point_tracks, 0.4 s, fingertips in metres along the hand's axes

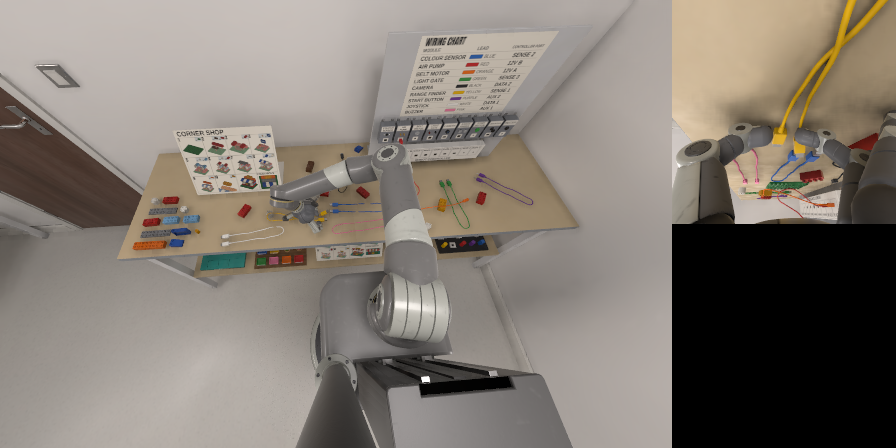R -81 -22 1049, 41 28 87, -24 -89 40, 26, tips 0 -26 157, 30 125 157, 0 23 159, -30 122 159. Base. Head -4 62. Camera 922, 0 -47 -88
0: (304.3, 209.8, 0.945)
1: (318.8, 222.6, 1.040)
2: (316.7, 214.0, 1.058)
3 thumb: (0.000, -0.026, 0.157)
4 index: (0.030, 0.125, 0.157)
5 middle: (0.000, 0.023, 0.159)
6 ring: (-0.030, 0.122, 0.159)
base: (0.000, 0.000, 0.000)
head: (-0.070, 1.081)

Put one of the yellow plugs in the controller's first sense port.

0: (305.0, 209.9, 0.947)
1: (319.4, 222.8, 1.042)
2: (317.3, 213.9, 1.061)
3 thumb: (0.000, -0.026, 0.159)
5 middle: (0.000, 0.024, 0.160)
6 ring: (-0.030, 0.125, 0.157)
head: (-0.068, 1.081)
